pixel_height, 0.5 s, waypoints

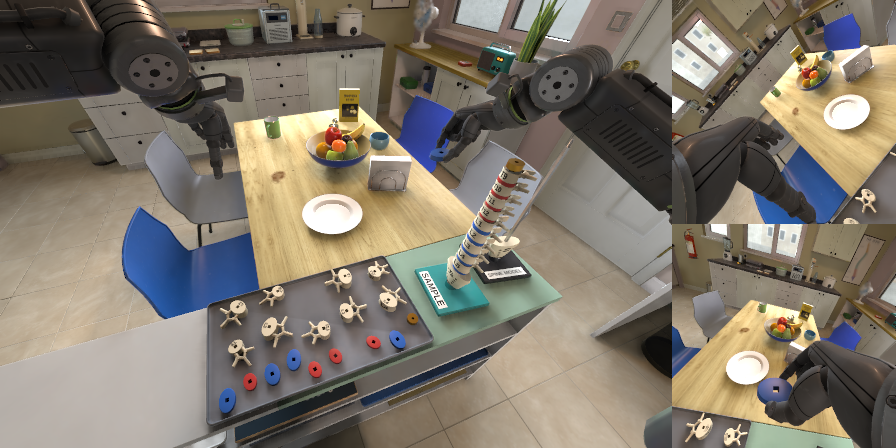R 210 258 472, -44 90 -4, -7 0 100, 19, tips 13 17 104, 12 58 105, 6 38 53, -8 36 47, -18 35 43. L -189 229 398, 0 100 0, 14 0 -99, 81, tips 13 10 103, 18 -89 104, 3 -90 105, -11 -90 102, -24 -88 86. Base. Head -8 44. Camera 663, 0 70 72, 100 0 0

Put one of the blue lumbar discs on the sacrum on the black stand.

R527112462500528499484t500510498i501490498m500500500r500500500l500500501 L222156435500500500500 B500500500 E500500
